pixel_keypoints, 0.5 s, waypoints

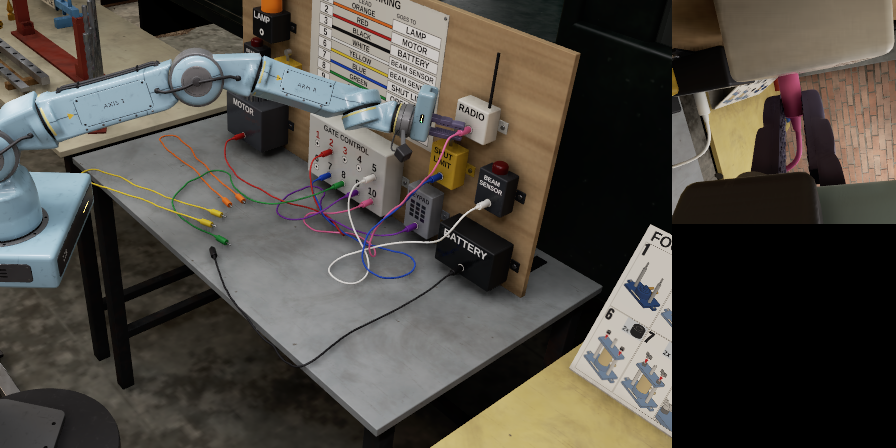R 234 -176 1538, 95 26 -16, 12 -79 -60, 12. Base. Camera 1004, 5 -84 -55

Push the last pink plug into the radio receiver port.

R560342500616378502621349498 B500500500
